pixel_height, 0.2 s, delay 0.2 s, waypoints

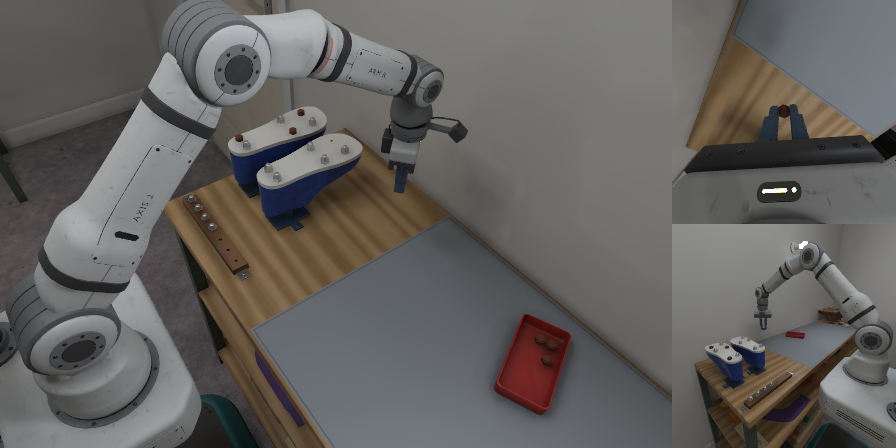R 140 642 719, 0 100 0, -25 0 -97, 16. Base. Camera 810, 1 73 69, 100 -2 0

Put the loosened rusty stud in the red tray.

R435218146500498500484 B500500500
